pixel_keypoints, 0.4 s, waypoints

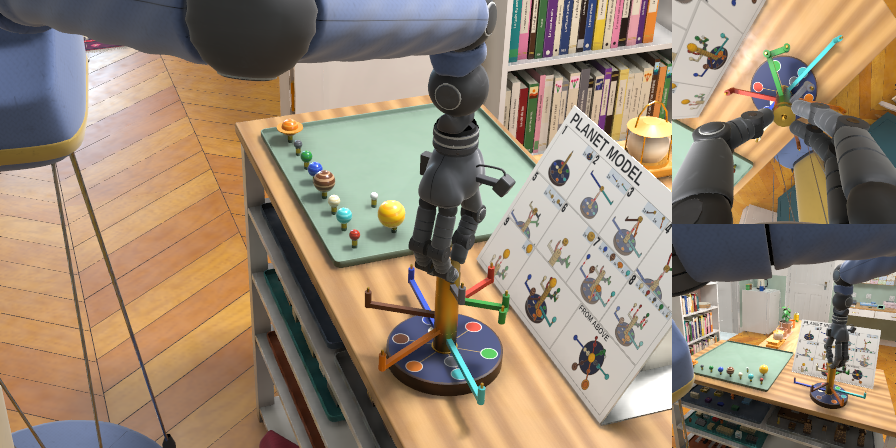R 158 49 1557, 1 85 53, -60 43 -68, 22, tips 0 -25 176, 15 19 177, -15 19 178. Base. Camera 1047, -1 -85 -53

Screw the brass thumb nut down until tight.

R616440500621550492603553508t500509497i500494498m500493498 B500500500
